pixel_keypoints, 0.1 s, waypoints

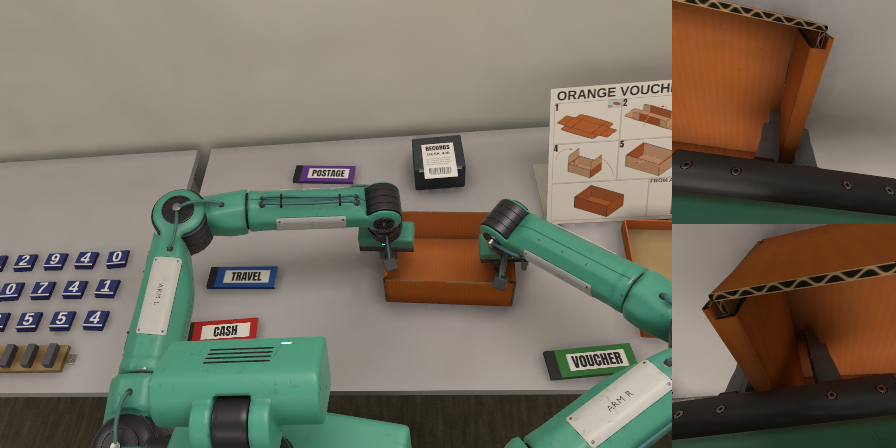R 370 86 1238, 29 41 86, -95 4 30, 44. L 118 76 1275, 15 53 84, -98 -1 18, 9. Base. Camera 1070, -14 -63 -76

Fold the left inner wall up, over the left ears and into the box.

R670534510688563509656564509 L551522506543553512559554513 B500500500
